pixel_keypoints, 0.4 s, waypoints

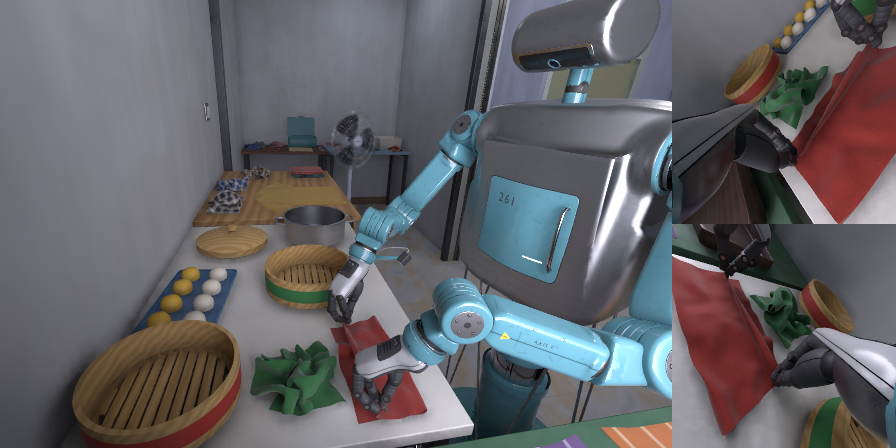R 23 213 739, 0 92 39, -75 25 -61, 0, tips 12 46 124, 21 45 124, 3 51 128. L 67 291 535, 0 93 36, 100 2 -7, 0, tips 14 -39 125, 21 -48 125, 7 -49 125. Base. Camera 1274, 3 -93 -36

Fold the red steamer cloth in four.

R506577503510641506502648501t506528487i497485492m502487492 L538686506542773504530772505t505468485i497519491m499509495 B500500500
